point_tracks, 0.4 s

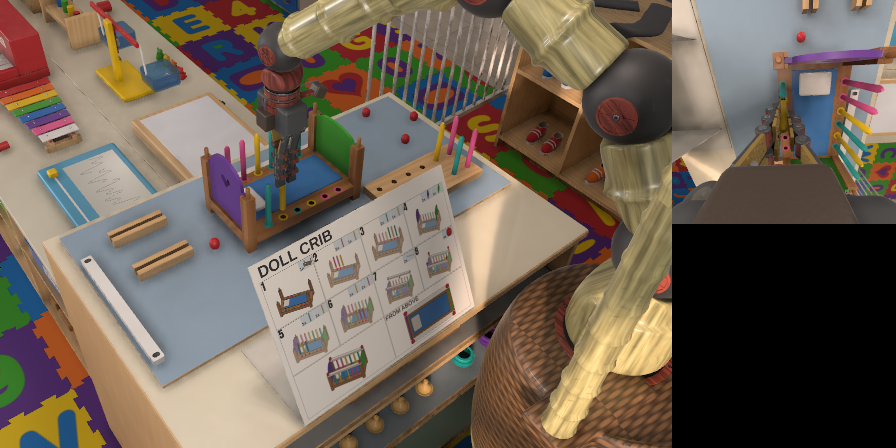R -106 -100 1327, -5 71 70, -62 -58 53, 9. Base. Camera 1037, 5 -71 -70
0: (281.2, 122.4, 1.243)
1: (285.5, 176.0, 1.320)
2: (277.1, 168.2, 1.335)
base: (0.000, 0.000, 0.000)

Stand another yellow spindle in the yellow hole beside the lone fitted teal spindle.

0: (282.1, 121.9, 1.244)
1: (285.1, 174.3, 1.323)
2: (279.2, 168.9, 1.334)
